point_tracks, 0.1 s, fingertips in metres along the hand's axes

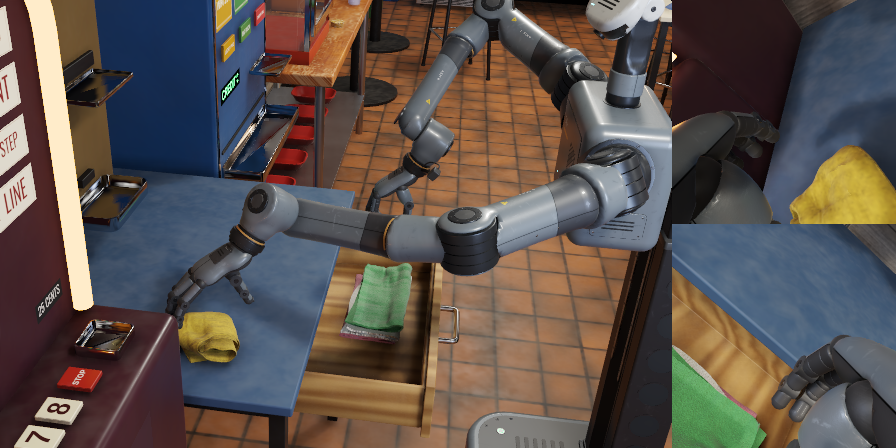R 129 -5 1879, 8 88 47, -99 3 12, 38, tips 17 19 123, 26 74 125, 6 74 124, -15 74 121. L -224 151 1464, -5 88 47, 90 -17 40, 96, tips 17 23 118, 31 -121 115, 6 -121 116, -19 -119 114. Base. Camera 1705, 3 -88 -48
0: (388.1, 174.0, 1.822)
1: (403.3, 220.5, 1.875)
2: (378.2, 221.2, 1.882)
3 thumb: (0.017, 0.019, 0.123)
4 index: (0.026, 0.074, 0.125)
5 middle: (0.006, 0.074, 0.124)
6 ring: (-0.015, 0.074, 0.121)
10: (209.2, 248.9, 1.408)
11: (241.5, 300.0, 1.487)
12: (179.6, 313.3, 1.441)
13 thumb: (0.017, 0.023, 0.118)
14 index: (0.031, -0.121, 0.115)
15 middle: (0.006, -0.121, 0.116)
16 ring: (-0.019, -0.119, 0.114)
base: (0.000, 0.000, 0.000)

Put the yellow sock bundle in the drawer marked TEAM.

4 index: (0.026, 0.075, 0.125)
10: (206.1, 254.9, 1.419)
11: (238.8, 305.0, 1.499)
12: (177.4, 318.8, 1.453)
13 thumb: (0.017, 0.024, 0.116)
14 index: (0.030, -0.116, 0.117)
15 middle: (0.006, -0.118, 0.118)
16 ring: (-0.019, -0.117, 0.115)
